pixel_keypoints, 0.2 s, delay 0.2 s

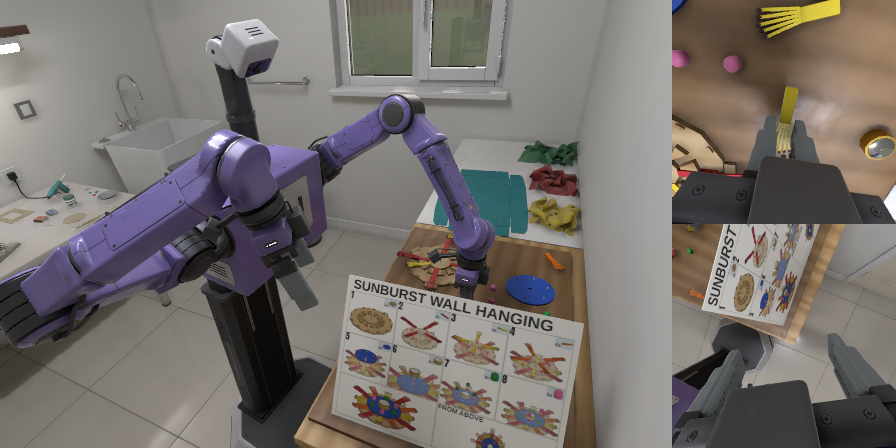R -48 84 612, 39 77 51, 11 51 -85, 94. L 341 201 1027, 9 85 52, -49 49 -72, 19. Base. Camera 791, -9 -85 -52

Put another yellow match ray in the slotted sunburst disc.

R432490500 L626536530623594535620587523 B500500500
